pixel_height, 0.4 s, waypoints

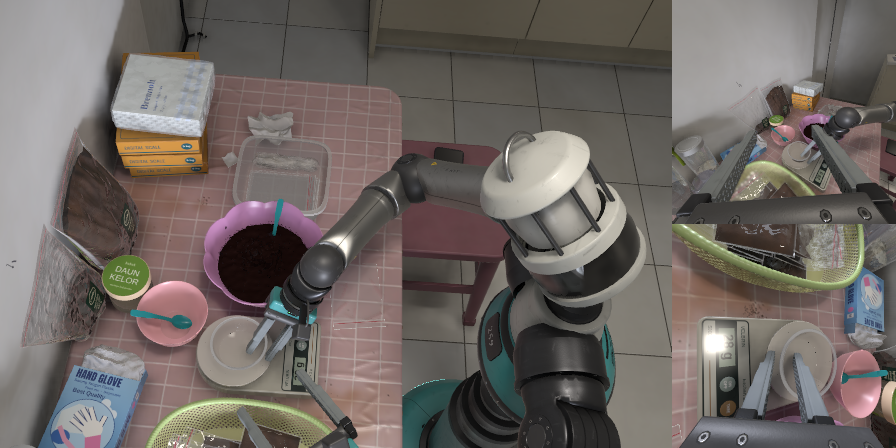R -53 1267 515, -43 85 -30, -90 -39 18, 26. L -18 964 326, -54 31 78, 82 -3 58, 80. Camera 1326, 5 85 53, 100 -6 0

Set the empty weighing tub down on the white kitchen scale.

R264346067500500500501 L274397362
